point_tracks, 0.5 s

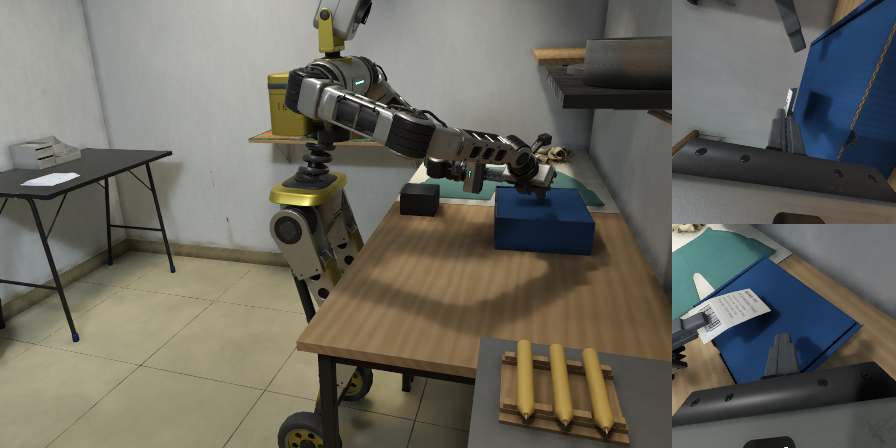R 527 -81 1331, 58 40 71, 69 22 -69, 0. L 486 -129 1447, 89 20 -40, -4 93 36, 0. Base. Camera 1307, -4 -94 -34
0: (524.8, 169.3, 1.246)
1: (536.2, 190.9, 1.338)
2: (543.6, 192.3, 1.324)
10: (466.1, 170.1, 1.495)
11: (508.2, 180.3, 1.451)
12: (509.4, 173.4, 1.444)
base: (0.000, 0.000, 0.000)

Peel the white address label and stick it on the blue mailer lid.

0: (524.8, 169.3, 1.246)
1: (536.1, 190.9, 1.338)
2: (543.6, 192.3, 1.324)
10: (468.8, 170.6, 1.491)
11: (511.1, 181.3, 1.447)
12: (512.3, 174.4, 1.440)
